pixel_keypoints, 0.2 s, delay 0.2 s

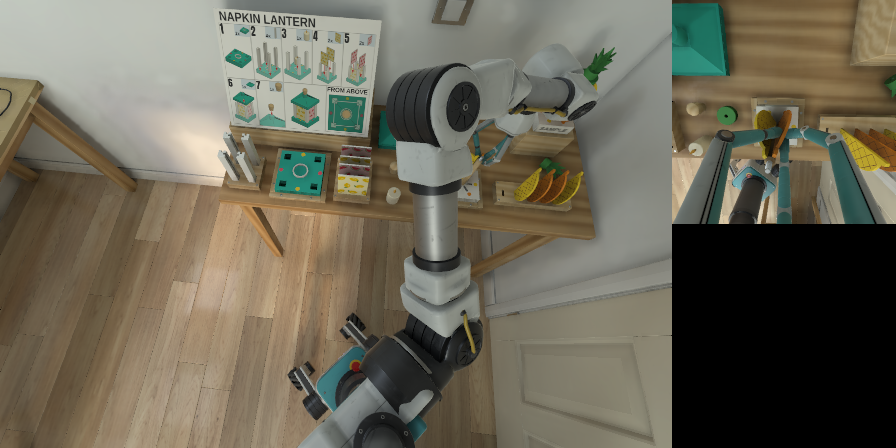R 404 -183 881, -2 38 93, 81 55 -20, 0, tips 0 -9 198, 3 3 199, -4 3 199. Base. Camera 894, 0 -36 -93

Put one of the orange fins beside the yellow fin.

R666358500640396501648404499t500499500i502502500m498502500 B500500500
